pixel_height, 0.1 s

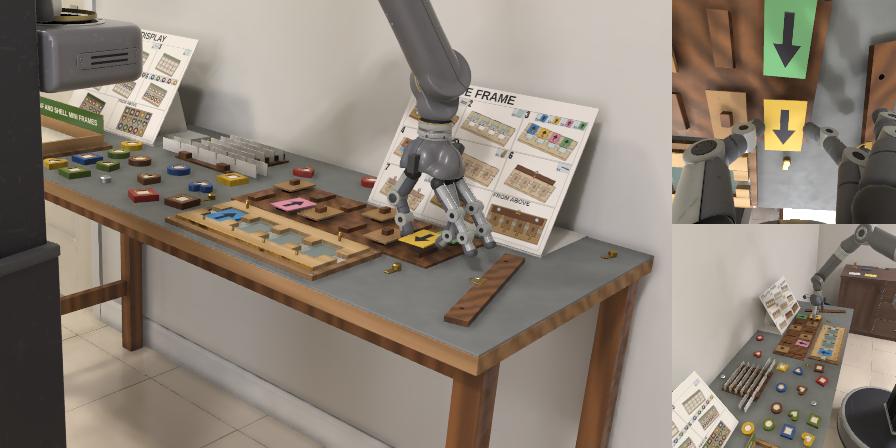R 190 492 1467, 0 100 0, 76 0 -65, 51, tips 0 -38 176, 30 116 164, 0 36 178, -30 115 165. Base. Camera 539, 2 32 95, 100 -6 0

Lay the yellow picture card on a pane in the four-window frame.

R407218067500465500485t500503499i500495504m500496499r500495503
